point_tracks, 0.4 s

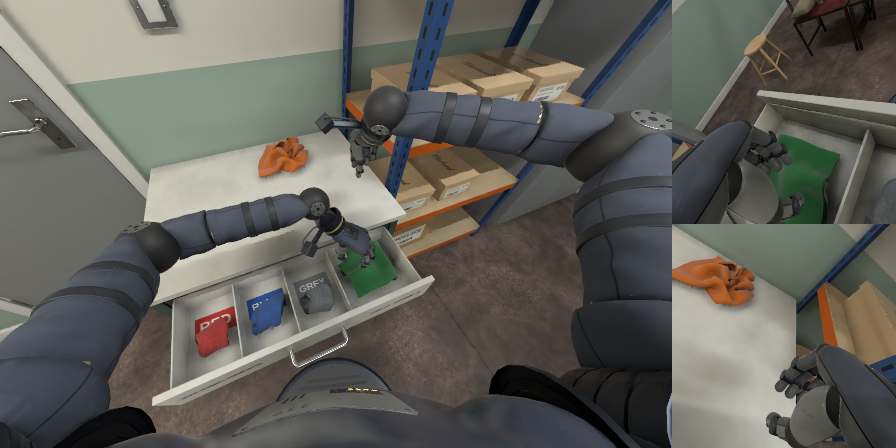R 57 -148 589, 0 62 79, -10 -78 62, 24, tips 15 27 124, 21 66 125, 4 67 125, -13 67 121, -28 68 110. L 48 105 630, 0 62 79, -97 -18 14, 33, tips 15 -23 124, 21 -70 125, 4 -71 125, -12 -72 121, -27 -74 109. Base. Head -5 52. Camera 1355, 0 -62 -79
0: (360.7, 122.4, 0.495)
1: (357.9, 172.1, 0.576)
2: (355.3, 161.5, 0.603)
3: (0.015, 0.027, 0.124)
4: (0.021, 0.066, 0.125)
5: (0.004, 0.067, 0.125)
6: (-0.013, 0.067, 0.121)
7: (-0.028, 0.068, 0.110)
10: (355.1, 236.1, 0.535)
11: (342.9, 258.5, 0.634)
12: (361.3, 262.2, 0.626)
13: (0.015, -0.023, 0.124)
14: (0.021, -0.070, 0.125)
15: (0.004, -0.071, 0.125)
16: (-0.012, -0.072, 0.121)
17: (-0.027, -0.074, 0.109)
base: (0.000, 0.000, 0.000)
head: (-0.088, 0.907)

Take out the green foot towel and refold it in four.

5: (0.004, 0.066, 0.125)
7: (-0.028, 0.068, 0.109)
10: (353.8, 239.5, 0.553)
11: (342.7, 258.8, 0.655)
12: (359.4, 267.1, 0.639)
13: (0.015, -0.022, 0.125)
14: (0.021, -0.071, 0.126)
15: (0.004, -0.070, 0.125)
16: (-0.012, -0.073, 0.121)
17: (-0.027, -0.074, 0.110)
head: (-0.086, 0.907)
